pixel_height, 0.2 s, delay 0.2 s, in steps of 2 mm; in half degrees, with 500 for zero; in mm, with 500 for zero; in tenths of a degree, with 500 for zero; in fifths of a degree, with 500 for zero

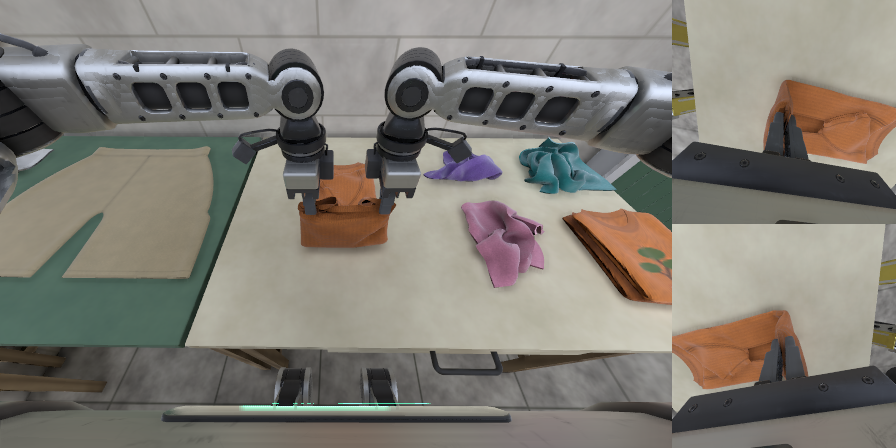R 93 316 293, 0 100 -1, -1 -1 -100, 6. L -48 317 292, 0 100 -1, 1 1 100, 4. Base. Head 0 52. Camera 1241, 0 79 62, 100 0 0

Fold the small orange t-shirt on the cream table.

R382171480500500500499 L310171480500500500496
